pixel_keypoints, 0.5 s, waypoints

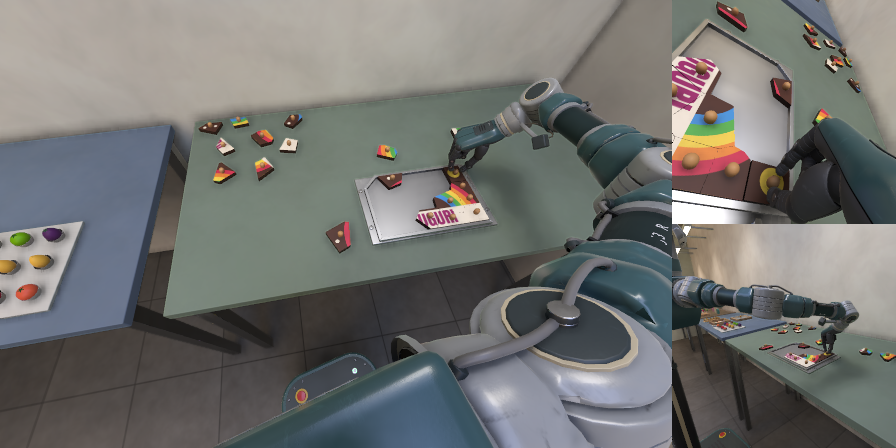R 338 -157 716, -3 54 84, -99 -11 4, 7, tips 15 31 125, 16 60 126, 7 45 65, -10 42 57, -22 41 52. Base. Head -22 58. Camera 571, 0 -52 -85

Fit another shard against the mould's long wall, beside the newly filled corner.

R624364431610421441597419441t500494499i499508499m500500506r500499504l500499504
